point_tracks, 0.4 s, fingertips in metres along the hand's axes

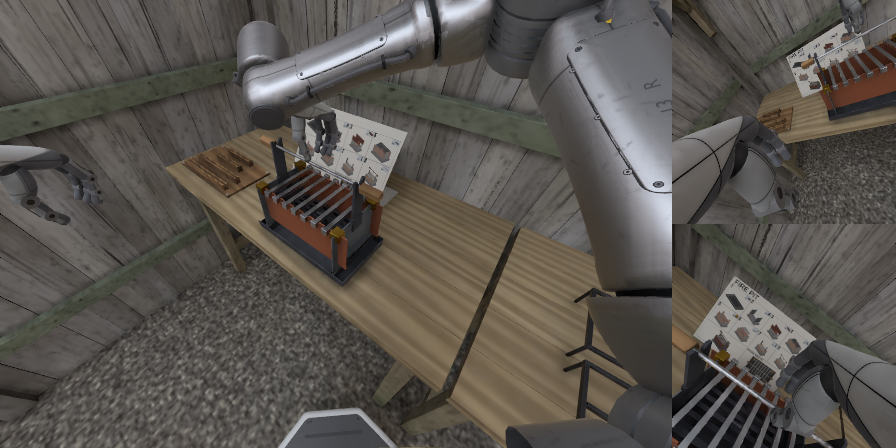R -53 -173 577, 0 69 72, 63 -56 54, 28, tips 15 28 134, 25 73 136, 7 73 135, -11 74 131. L -478 -32 443, 0 69 72, -19 71 -68, 40, tips 14 -22 134, 25 -79 135, 6 -78 135, -11 -80 131. Base. Camera 599, 0 -69 -72
0: (309.2, 97.6, 0.490)
1: (305.9, 155.1, 0.564)
2: (319.5, 146.9, 0.590)
3 thumb: (0.015, 0.028, 0.134)
4 index: (0.025, 0.073, 0.136)
5 middle: (0.007, 0.073, 0.135)
6 ring: (-0.011, 0.074, 0.131)
10: (13.2, 146.0, 0.356)
11: (60.3, 217.2, 0.423)
12: (90.4, 195.6, 0.464)
13 thumb: (0.014, -0.022, 0.134)
14 index: (0.025, -0.079, 0.135)
15 middle: (0.006, -0.078, 0.135)
16 ring: (-0.011, -0.080, 0.131)
base: (0.000, 0.000, 0.000)

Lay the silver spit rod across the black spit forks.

0: (336.2, 66.6, 0.440)
1: (324.1, 136.7, 0.506)
2: (346.4, 124.0, 0.549)
3 thumb: (0.012, 0.013, 0.134)
4 index: (0.025, 0.089, 0.136)
5 middle: (0.007, 0.089, 0.135)
6 ring: (-0.012, 0.090, 0.132)
10: (12.9, 146.0, 0.356)
11: (60.1, 217.2, 0.423)
12: (90.2, 195.6, 0.463)
13 thumb: (0.014, -0.023, 0.133)
14 index: (0.024, -0.079, 0.135)
16 ring: (-0.011, -0.079, 0.131)
